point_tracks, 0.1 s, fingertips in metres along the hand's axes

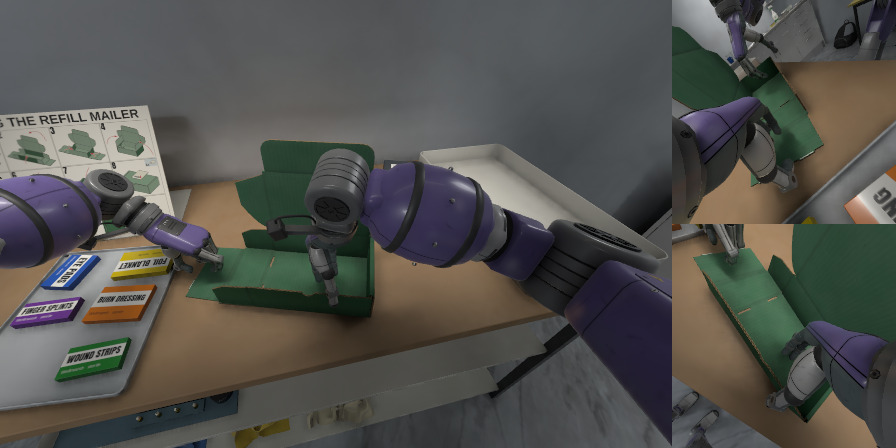R -17 111 473, 13 93 34, -28 -29 91, 69, tips 15 5 124, 21 89 125, 4 89 125, -13 90 121. L -282 102 566, 12 75 65, -99 2 16, 28, tips 15 -17 110, 16 -76 108, 6 -44 73, -10 -40 65. Base. Head -4 42. Camera 473, 0 -74 -67
0: (315.5, 222.4, 0.433)
1: (332.5, 298.9, 0.432)
2: (319.8, 273.5, 0.514)
3 thumb: (0.015, 0.005, 0.124)
4 index: (0.021, 0.089, 0.125)
5 middle: (0.004, 0.089, 0.125)
6 ring: (-0.013, 0.090, 0.121)
10: (173.8, 229.8, 0.488)
11: (193.1, 270.6, 0.570)
12: (213.3, 270.8, 0.562)
13 thumb: (0.015, -0.017, 0.110)
14 index: (0.016, -0.076, 0.108)
15 middle: (0.006, -0.044, 0.073)
16 ring: (-0.010, -0.040, 0.065)
base: (0.000, 0.000, 0.000)
head: (-0.070, 0.733)

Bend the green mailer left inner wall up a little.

0: (317.2, 235.2, 0.454)
1: (333.2, 307.8, 0.455)
2: (320.9, 282.0, 0.536)
5 middle: (0.004, 0.088, 0.125)
6 ring: (-0.013, 0.089, 0.121)
10: (173.8, 229.5, 0.487)
11: (192.6, 270.3, 0.570)
12: (213.7, 270.5, 0.562)
13 thumb: (0.016, -0.016, 0.107)
14 index: (0.016, -0.078, 0.108)
15 middle: (0.006, -0.044, 0.074)
16 ring: (-0.010, -0.040, 0.067)
